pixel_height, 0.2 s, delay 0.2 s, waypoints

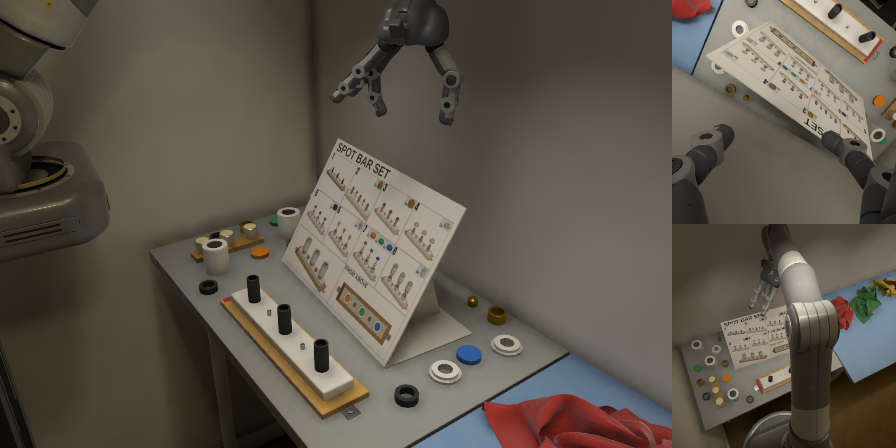R 121 269 986, -2 100 -3, -89 -1 45, 95, tips 0 -66 177, 30 123 159, 0 51 179, -30 123 159. Camera 664, -1 45 90, 100 2 0

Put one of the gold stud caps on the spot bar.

R422103395499488499516t500497498i500501499m500515499r500501499
